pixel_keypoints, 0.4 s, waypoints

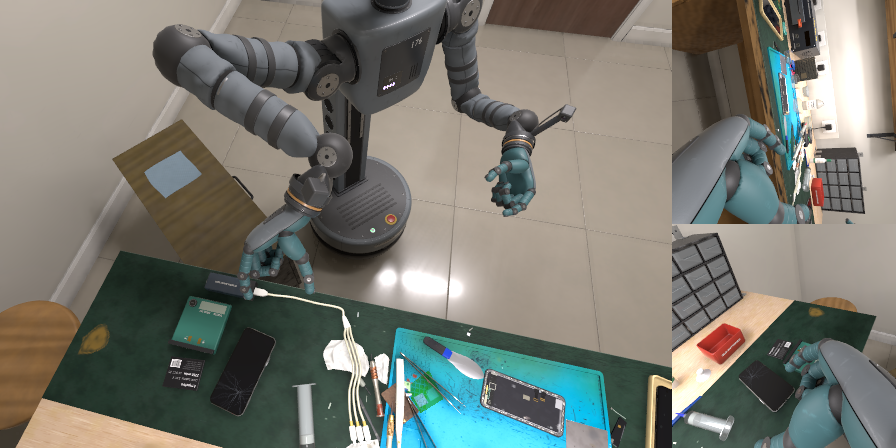R -91 102 526, 11 94 32, -99 10 4, 57, tips 15 -2 124, 15 96 125, 6 44 74, -10 40 66, -22 39 60. L 323 -58 660, -79 40 -47, -44 -90 -3, 41, tips 15 -8 125, 15 -85 126, 6 -43 74, -10 -40 66, -21 -39 59. Camera 677, -2 -44 -90

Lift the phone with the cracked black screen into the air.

R433526527462629532414622542t500499500i500500500m500500500r500500500l500500500 L661448511629438480630494510t500511499i500489499m500500500r500501500l500500500
